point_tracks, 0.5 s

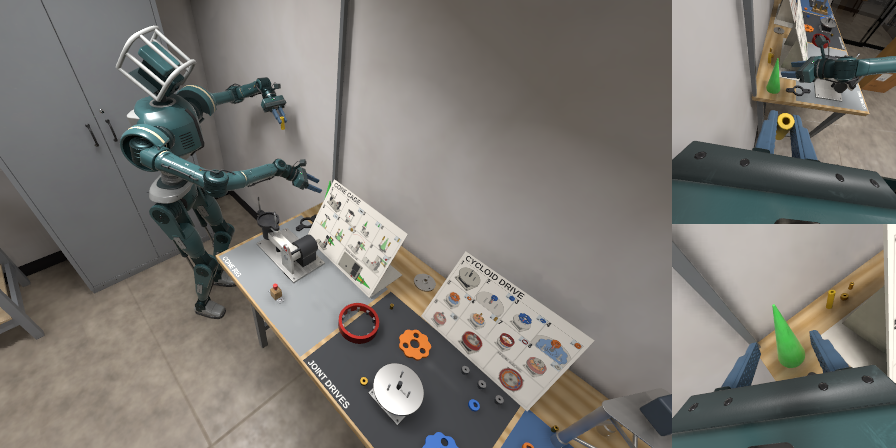R -86 -180 1564, 80 32 50, 19 66 -72, 70. L -262 -507 1634, 46 88 -8, -80 38 -46, 19. Base. Camera 1088, 5 -74 -67
0: (294.6, 174.4, 1.503)
1: (315.3, 179.0, 1.596)
2: (318.1, 190.2, 1.531)
10: (270.5, 98.6, 1.644)
11: (277.9, 120.4, 1.625)
12: (284.9, 118.6, 1.643)
base: (0.000, 0.000, 0.000)

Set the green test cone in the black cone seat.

0: (303.9, 181.1, 1.541)
1: (323.8, 186.0, 1.629)
2: (326.6, 195.4, 1.575)
10: (270.5, 98.6, 1.644)
11: (278.8, 120.2, 1.627)
12: (284.0, 118.8, 1.641)
